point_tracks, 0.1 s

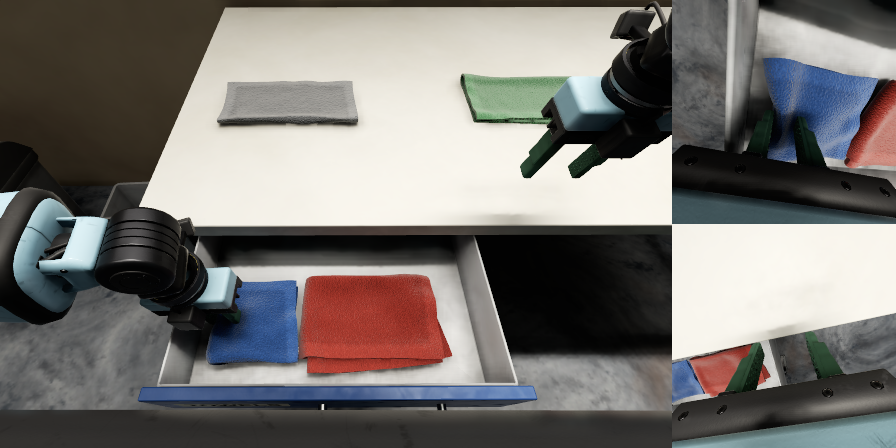R 282 -73 408, 0 42 91, 100 0 0, 53. L -179 145 502, 12 56 82, 99 -6 -10, 27. Base. Head 0 56. Camera 1206, 0 -56 -83
0: (633.8, 92.1, 0.299)
1: (525.3, 166.0, 0.408)
2: (582.0, 166.1, 0.408)
10: (183.7, 284.2, 0.403)
11: (236.5, 314.1, 0.499)
12: (208.1, 315.1, 0.504)
base: (0.000, 0.000, 0.000)
head: (0.001, 0.976)

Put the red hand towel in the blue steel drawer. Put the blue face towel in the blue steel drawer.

10: (185.7, 282.8, 0.400)
11: (237.8, 313.3, 0.496)
12: (209.2, 314.3, 0.501)
head: (0.003, 0.977)
